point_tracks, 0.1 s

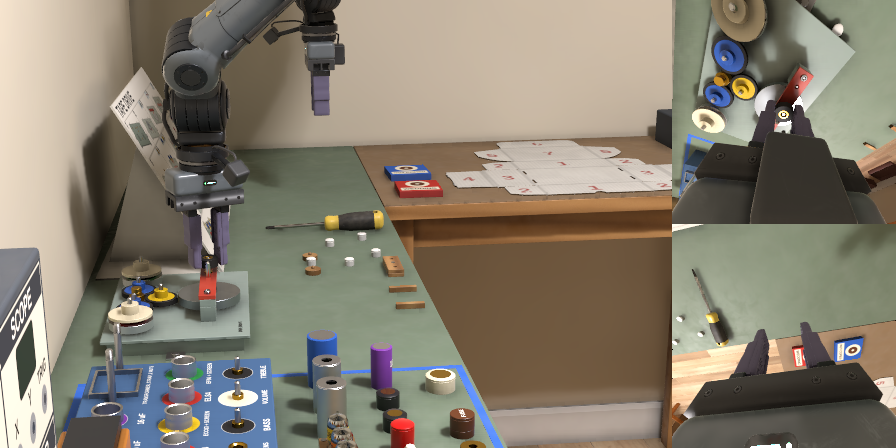R -29 -219 2043, 2 96 27, -9 -27 96, 46. L -174 43 1492, 2 96 27, 91 -13 40, 26. Base. Camera 526, -2 -96 -27
0: (318.0, 40.5, 2.010)
1: (320.8, 108.4, 2.011)
2: (318.1, 102.5, 2.074)
10: (202.4, 168.8, 1.459)
11: (222.7, 252.6, 1.501)
12: (190.7, 257.3, 1.482)
base: (0.000, 0.000, 0.000)

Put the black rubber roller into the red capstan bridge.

0: (318.1, 40.6, 2.010)
1: (320.9, 108.6, 2.011)
2: (318.2, 102.6, 2.074)
10: (202.5, 170.3, 1.460)
11: (214.0, 255.3, 1.496)
12: (199.7, 257.4, 1.488)
